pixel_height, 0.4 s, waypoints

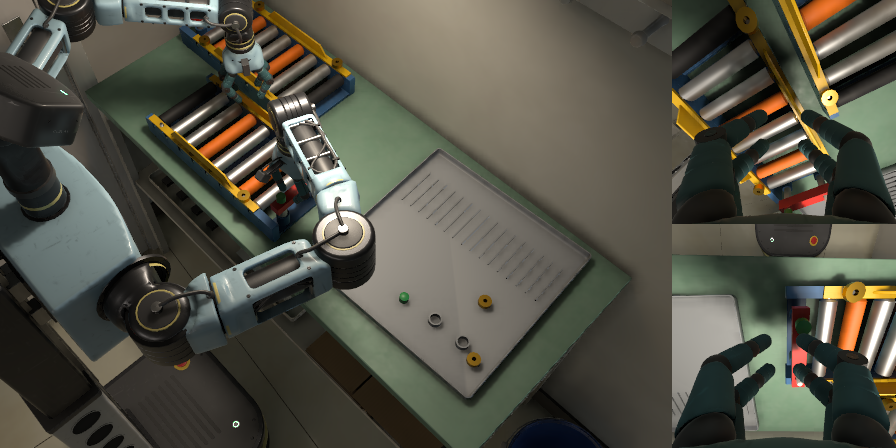R -76 1120 783, 0 100 0, -71 0 70, 25, tips 19 -20 131, 19 21 131, -19 18 130, -19 -18 130. L -190 1110 1036, 0 100 0, 97 0 26, 34, tips 19 25 131, 19 -25 131, -19 -24 131, -19 25 131. Base. Camera 1264, 0 85 53, 100 0 0

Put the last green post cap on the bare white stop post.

R361224152500500500501t500499500i500500500m500502500r500497500 L275113155499371500499t500500500i500500500m500500500r500500500 B500500500
